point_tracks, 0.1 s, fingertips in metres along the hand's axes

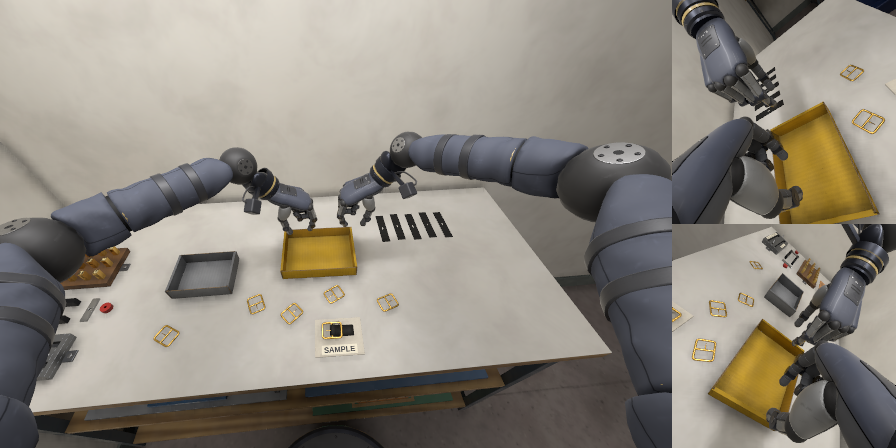R 46 -5 672, 0 69 72, -100 4 -4, 17, tips 15 24 124, 15 69 125, 6 43 74, -10 40 67, -21 39 60. L -93 11 674, -1 70 72, -97 18 -18, 22, tips 15 -21 125, 15 -73 126, 6 -44 74, -10 -40 67, -21 -39 60. Base. Head 0 46. Camera 619, 0 -69 -72
0: (355.6, 183.9, 0.585)
1: (360.2, 220.8, 0.672)
2: (345.8, 221.4, 0.671)
3 thumb: (0.015, 0.024, 0.124)
4 index: (0.015, 0.069, 0.125)
5 middle: (0.006, 0.043, 0.074)
6 ring: (-0.010, 0.040, 0.067)
7 little: (-0.021, 0.039, 0.060)
10: (294.0, 191.0, 0.587)
11: (290.7, 228.9, 0.670)
12: (306.9, 226.0, 0.677)
13 thumb: (0.015, -0.021, 0.125)
14 index: (0.015, -0.073, 0.126)
15 middle: (0.006, -0.044, 0.074)
16 ring: (-0.010, -0.040, 0.067)
17 little: (-0.021, -0.039, 0.060)
base: (0.000, 0.000, 0.000)
head: (0.001, 0.804)

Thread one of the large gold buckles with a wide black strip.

0: (355.6, 183.9, 0.585)
1: (360.2, 220.9, 0.673)
2: (345.8, 221.5, 0.671)
6 ring: (-0.010, 0.039, 0.067)
10: (294.0, 191.0, 0.588)
11: (284.6, 230.0, 0.667)
12: (312.8, 225.0, 0.681)
13 thumb: (0.015, 0.004, 0.125)
14 index: (0.015, -0.096, 0.126)
15 middle: (0.006, -0.043, 0.074)
17 little: (-0.021, -0.040, 0.060)
